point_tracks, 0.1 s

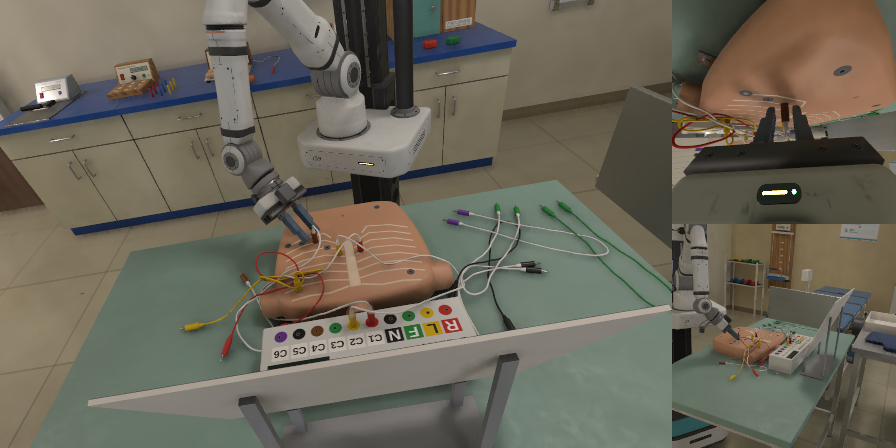R -60 19 819, 66 75 3, 61 -56 56, 24. Base. Camera 1374, -14 -78 -62
0: (272.1, 191.0, 0.814)
1: (301.6, 237.4, 0.806)
2: (314.4, 226.1, 0.831)
base: (0.000, 0.000, 0.000)

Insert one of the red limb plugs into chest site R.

0: (261.8, 179.3, 0.814)
1: (291.1, 225.6, 0.805)
2: (304.4, 214.6, 0.830)
